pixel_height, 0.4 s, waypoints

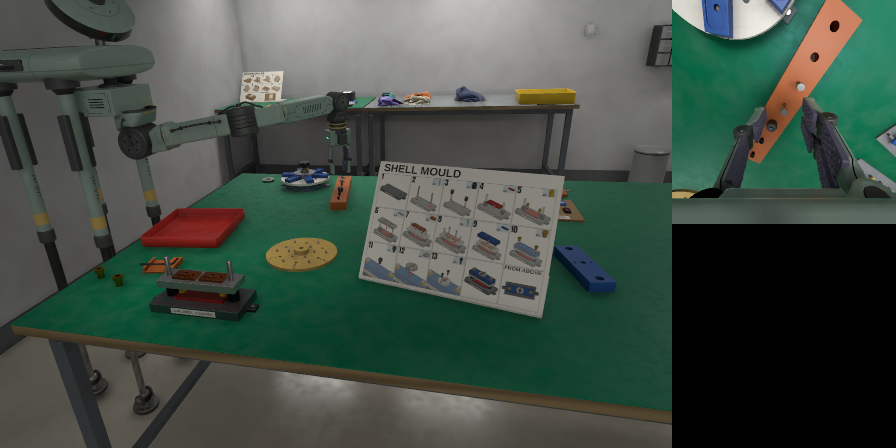R -8 445 1634, 0 100 0, 90 0 43, 45. Base. Camera 552, -2 38 92, 100 5 0

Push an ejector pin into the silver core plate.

R338167107500500500500 B500502500
